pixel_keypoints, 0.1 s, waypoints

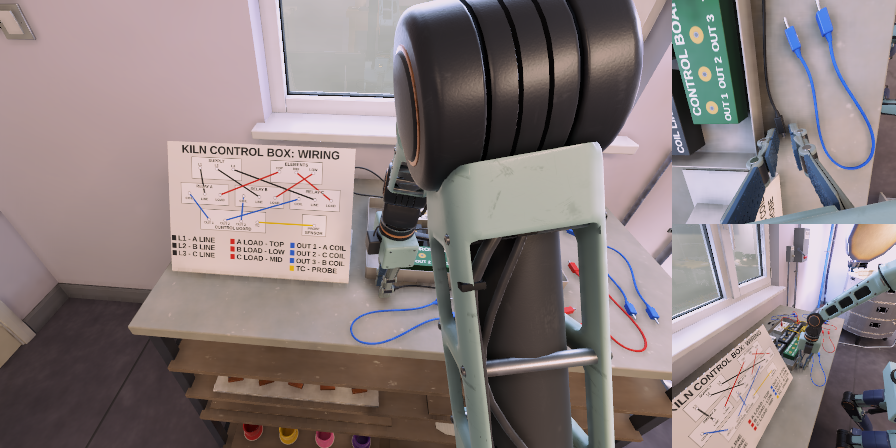R 105 133 724, -3 69 72, 11 72 -69, 19. Base. Camera 588, 0 -77 -63

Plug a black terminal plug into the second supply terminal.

R561533513547581500549602495 B500500500
